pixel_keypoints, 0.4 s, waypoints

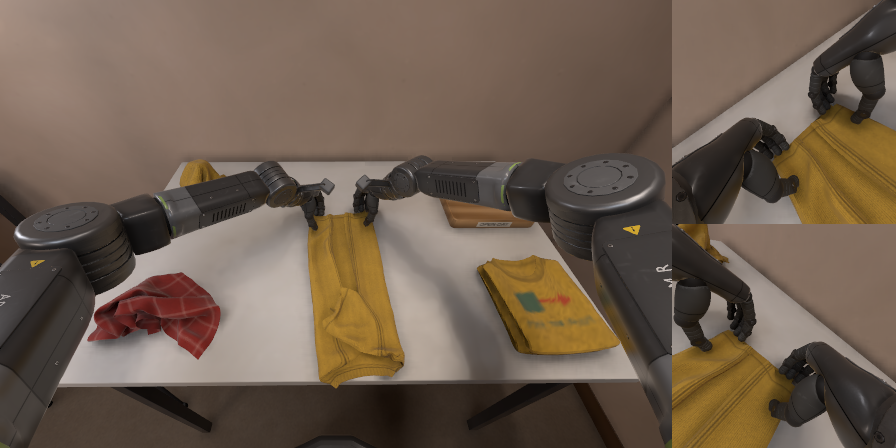R 72 -25 772, -19 73 66, -33 -68 65, 40, tips 15 19 124, 21 74 125, 4 74 125, -13 75 121, -27 77 109. L -50 -14 762, 20 71 68, -18 71 -68, 40, tips 15 -20 124, 21 -74 125, 4 -74 125, -13 -75 122, -27 -76 109. Base. Head 0 42. Camera 1349, 0 -69 -72

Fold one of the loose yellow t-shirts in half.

R537437510530503506520478512t500500500i500500500m500500500l500500500 L468443510478509505483483512t500500500i500500500m500500500r500500500l500500500 E499500
